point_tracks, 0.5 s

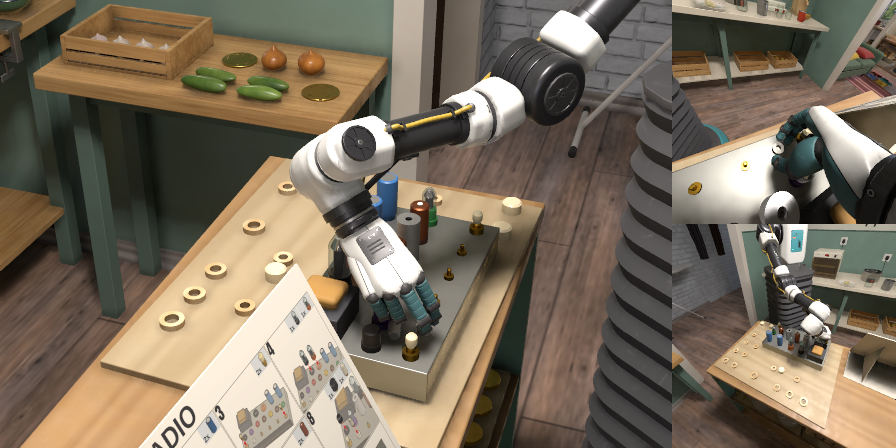R 106 112 1304, 35 72 60, 38 48 -79, 24, tips 15 27 124, 24 66 126, 6 67 125, -10 40 66, -22 39 59. Base. Camera 882, 0 -85 -53
0: (388.1, 244.6, 1.232)
1: (410.6, 301.4, 1.322)
2: (425.9, 320.3, 1.287)
3: (0.015, 0.027, 0.124)
4: (0.024, 0.066, 0.126)
5: (0.006, 0.067, 0.125)
6: (-0.010, 0.040, 0.066)
7: (-0.022, 0.039, 0.059)
base: (0.000, 0.000, 0.000)

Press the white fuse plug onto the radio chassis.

0: (395.5, 212.8, 1.214)
1: (402.8, 280.6, 1.299)
2: (416.1, 299.9, 1.264)
4: (0.024, 0.067, 0.125)
5: (0.006, 0.067, 0.126)
7: (-0.021, 0.039, 0.059)
